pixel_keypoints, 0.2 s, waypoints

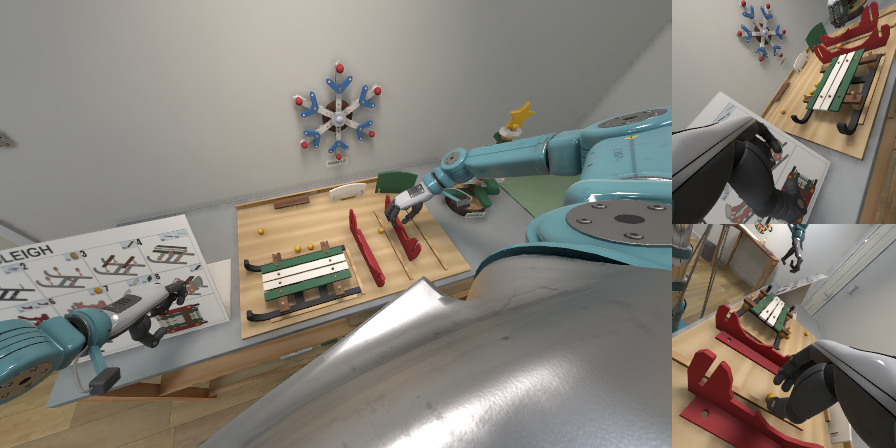R 199 -10 702, -7 62 78, -99 4 -12, 18, tips 15 30 124, 23 63 125, 6 64 125. L -337 195 467, 1 61 79, -18 78 -60, 27, tips 16 -18 107, 16 -76 108, 6 -43 74. Base. Head -35 52. Camera 654, 0 -62 -79

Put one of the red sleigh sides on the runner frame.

R579453525573493524559495520t500500500i500501501m500500500 L297607501330657496346619505t500500501i499500500m500500500 B500500500
